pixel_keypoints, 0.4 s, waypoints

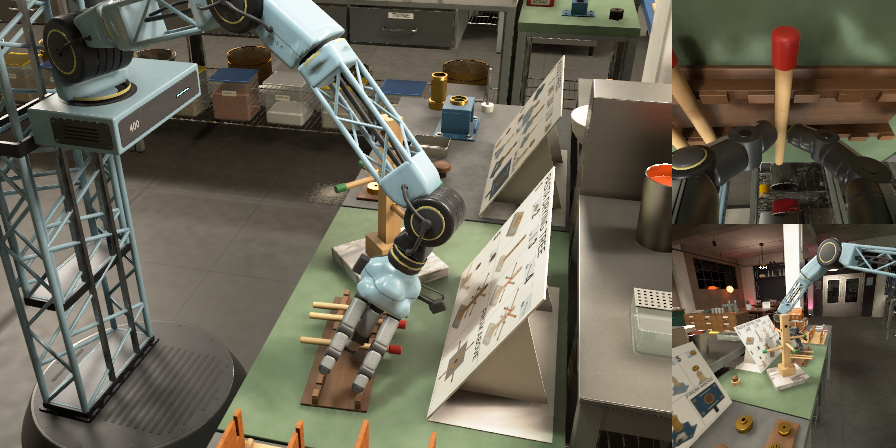R 28 197 1302, -46 76 47, -19 43 -88, 8, tips 0 -18 175, 30 122 159, 0 13 176, -30 123 158. Camera 872, -2 -86 -50

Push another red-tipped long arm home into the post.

R549601504517669501514679507t500501500i500501500m500500500r500500500
